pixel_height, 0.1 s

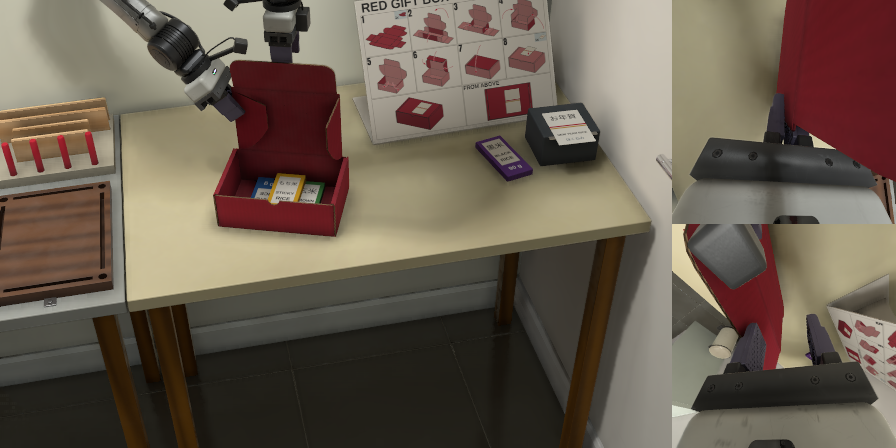R -125 927 1604, 0 100 0, 17 0 99, 52. L -230 1043 1595, 61 79 -12, -20 0 -98, 5. Base. Camera 1216, -2 64 77, 100 3 0

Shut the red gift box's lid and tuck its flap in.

R283063280500500500501 L235109173500499500496 B500500500
